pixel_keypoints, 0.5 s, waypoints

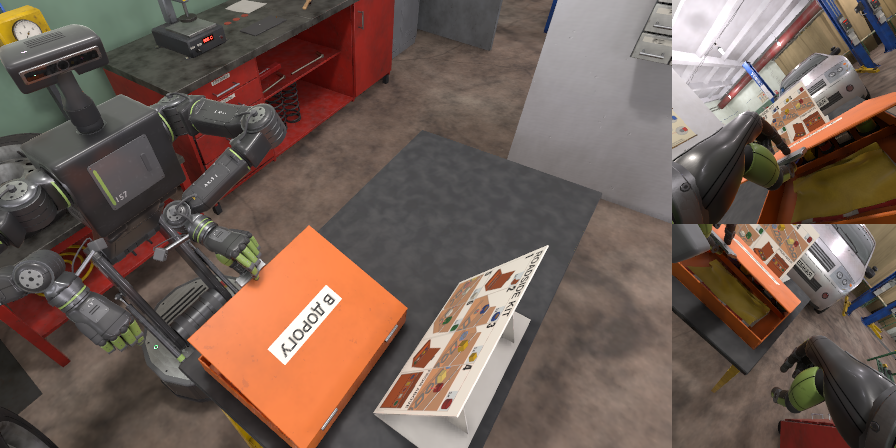R -436 241 860, 5 68 73, 89 30 -34, 14, tips 15 26 124, 15 68 126, 7 43 74, -10 40 66, -21 39 59. L -185 119 921, 58 73 35, -65 17 74, 5, tips 15 -28 123, 17 -52 121, 7 -44 68, -9 -40 60, -21 -39 54. Base. Camera 932, -5 -68 -73

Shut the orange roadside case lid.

R270622500289661501303672499t500500500i500500499m500500500r500500500l501500500 L386552587417603581422602577t500503500i500491502m500500501r500500500l500500501 B500500500
